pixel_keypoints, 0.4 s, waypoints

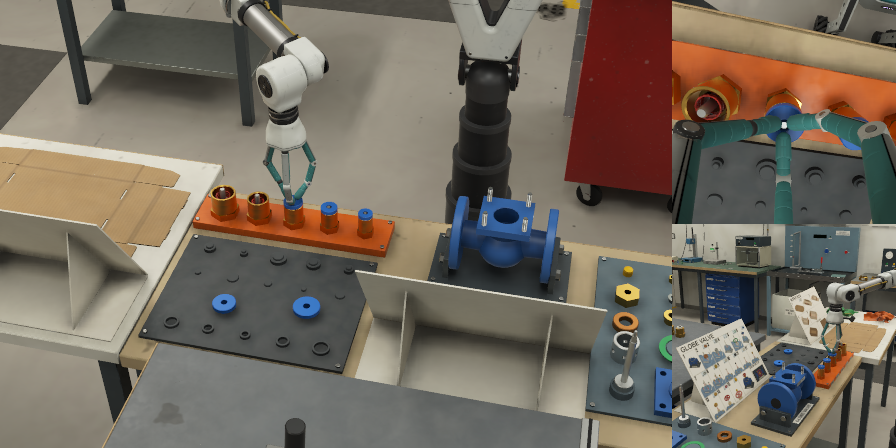R -92 -57 2173, 6 77 64, 83 32 -46, 7, tips 0 -10 198, 9 5 198, -9 5 198. Base. Camera 1445, -2 -76 -65

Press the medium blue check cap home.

R451401506449463508464472505t500491504i506504503m494504503 B500500500
